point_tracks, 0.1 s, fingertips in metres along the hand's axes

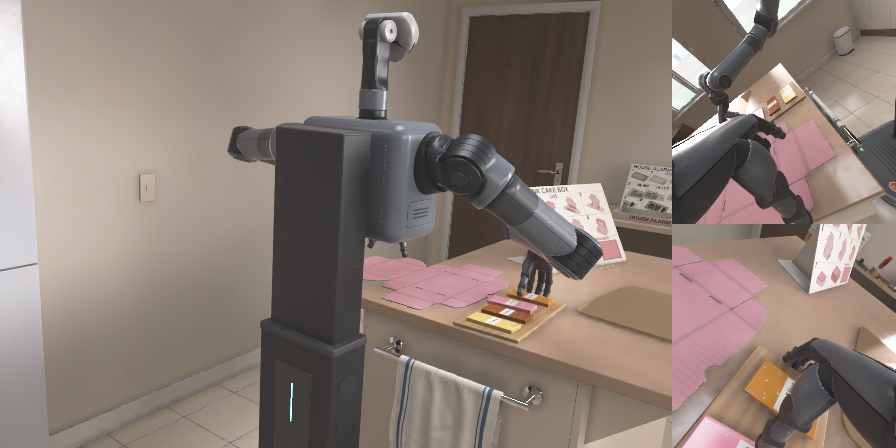R 539 191 1700, -25 96 8, 57 8 82, 96, tips 17 -13 122, 29 107 123, 6 108 125, -18 108 121. L 151 68 1721, -6 98 21, -82 -16 54, 71, tips 17 13 122, 29 -105 123, 6 -44 75, -13 -41 67. Base. Camera 557, 5 -98 -22
0: (538.1, 249.8, 1.690)
1: (519.6, 291.0, 1.653)
2: (532.5, 290.5, 1.748)
3 thumb: (0.017, -0.013, 0.122)
4 index: (0.029, 0.107, 0.123)
5 middle: (0.006, 0.108, 0.125)
6 ring: (-0.018, 0.108, 0.121)
10: (391.0, 205.7, 1.695)
11: (374.1, 244.1, 1.745)
12: (401.9, 250.0, 1.696)
13 thumb: (0.017, 0.013, 0.122)
14 index: (0.029, -0.105, 0.123)
15 middle: (0.006, -0.044, 0.075)
16 ring: (-0.013, -0.041, 0.067)
base: (0.000, 0.000, 0.000)

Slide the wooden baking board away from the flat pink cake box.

0: (535.2, 251.2, 1.671)
1: (516.2, 292.7, 1.632)
2: (529.4, 292.6, 1.727)
4 index: (0.029, 0.106, 0.124)
5 middle: (0.006, 0.105, 0.126)
6 ring: (-0.018, 0.107, 0.121)
10: (391.0, 205.7, 1.696)
11: (374.1, 244.1, 1.745)
12: (401.9, 250.0, 1.696)
